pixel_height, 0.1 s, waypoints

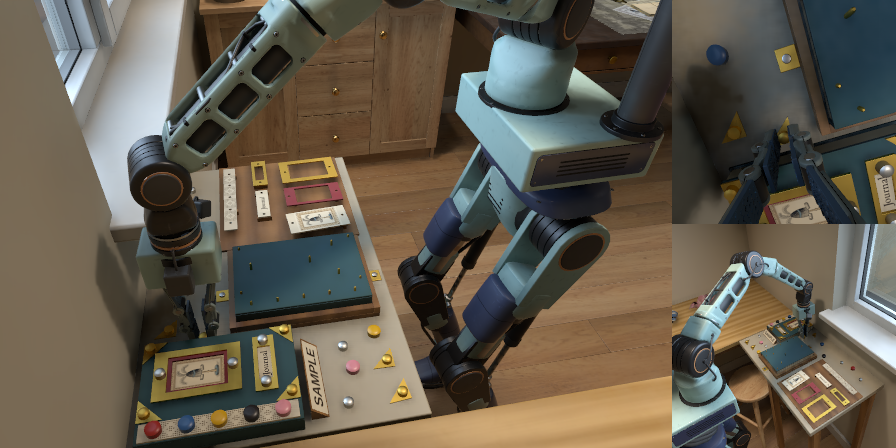R -200 614 481, 0 100 0, 99 0 14, 13. Base. Camera 632, 0 65 76, 100 0 0

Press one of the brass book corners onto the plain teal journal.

R201328019501500500487 B500500500
